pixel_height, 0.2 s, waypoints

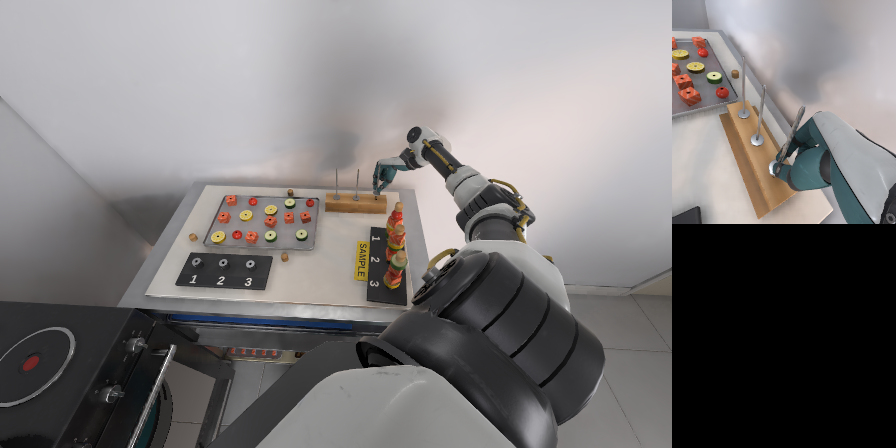R 142 589 644, -31 92 -23, -61 0 79, 0, tips 15 40 124, 16 55 126, 6 44 69, -10 40 61, -21 40 55. Base. Head -43 50. Camera 688, 0 77 63, 100 0 0

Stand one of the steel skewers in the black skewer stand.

R375180143500493501500t501507498i501492497m500500497r500500497l500500498 B500500500
